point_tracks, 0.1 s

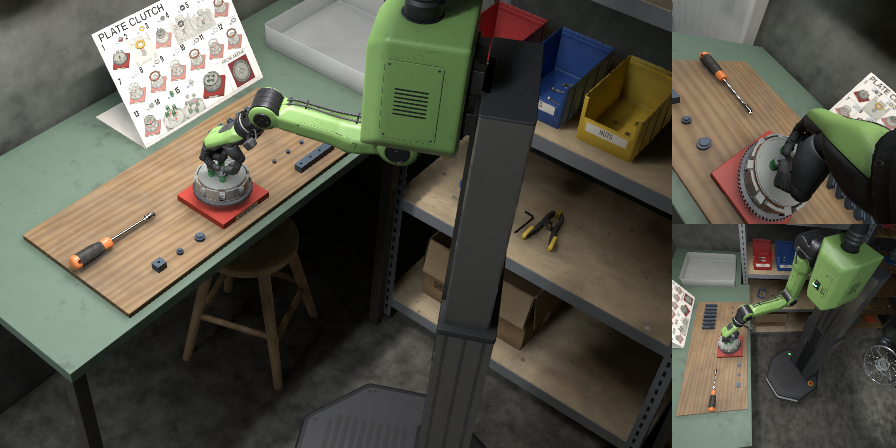R -254 -117 2079, -4 73 69, -94 -27 23, 0, tips 17 35 106, 19 56 108, 7 43 69, -10 41 61. Base. Camera 2317, 4 -73 -69
0: (218.7, 128.0, 1.996)
1: (225.4, 171.8, 2.076)
2: (217.3, 169.5, 2.081)
3: (0.017, 0.035, 0.106)
4: (0.019, 0.056, 0.108)
5: (0.007, 0.043, 0.069)
6: (-0.010, 0.041, 0.061)
base: (0.000, 0.000, 0.000)

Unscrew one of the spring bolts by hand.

0: (218.5, 128.1, 1.996)
1: (226.0, 172.2, 2.076)
2: (216.3, 169.4, 2.081)
3: (0.018, 0.033, 0.106)
4: (0.019, 0.061, 0.108)
5: (0.007, 0.043, 0.072)
6: (-0.010, 0.041, 0.063)
